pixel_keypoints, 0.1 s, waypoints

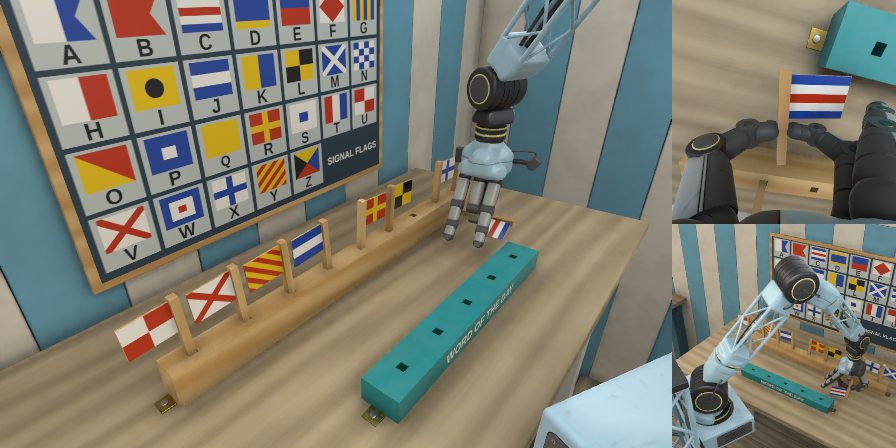R 317 -15 918, 4 89 45, -54 40 -74, 8, tips 0 -18 157, 30 111 168, 0 13 160, -30 111 168. Base. Camera 476, -4 -89 -46

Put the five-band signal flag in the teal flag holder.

R650388483647466476644471483t500503499i500500500m500495498r500500500 B499500500
